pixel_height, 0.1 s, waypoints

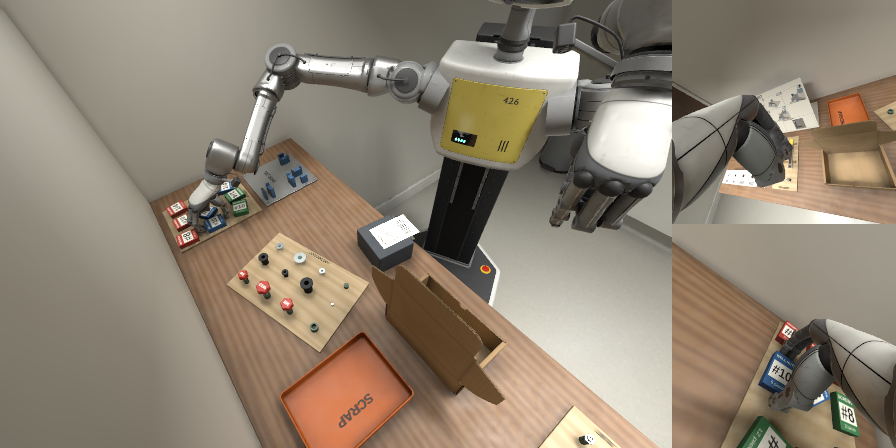R -450 721 662, 0 100 0, -84 0 -55, 65, tips 12 10 134, 26 91 135, 6 91 136, -11 43 72. L 255 306 259, 0 100 0, 47 0 88, 0, tips 23 -48 86, 18 -52 135, 6 -47 80, -11 -44 72. Base. Camera 748, -6 75 65, 100 8 0

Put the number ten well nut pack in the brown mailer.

R213221024500500500492t501505500i500495500m500495500r500500500 L560216441500500500500t500500500i500500500m500500500r500500500 B500499500
